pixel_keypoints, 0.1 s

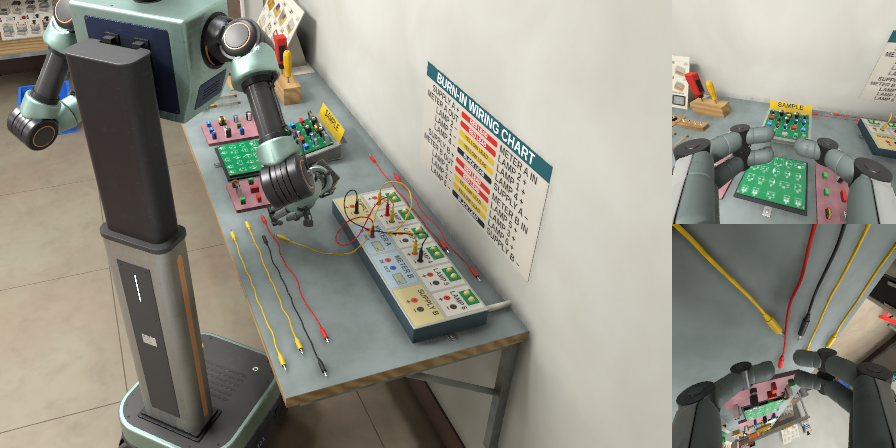R -150 -11 1940, -49 46 74, -81 8 -58, 18, tips 0 -18 130, 12 17 131, -12 17 130. L -393 -435 2087, 82 -1 57, 49 51 -71, 18, tips 0 18 130, 12 -17 130, -12 -17 130. Base. Camera 1197, 0 -81 -59

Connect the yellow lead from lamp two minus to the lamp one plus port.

R466463499454493500439495498t500500500i500500500m500499500 L333278498374290497368281500t500501499i500500500m500500500 B500500500
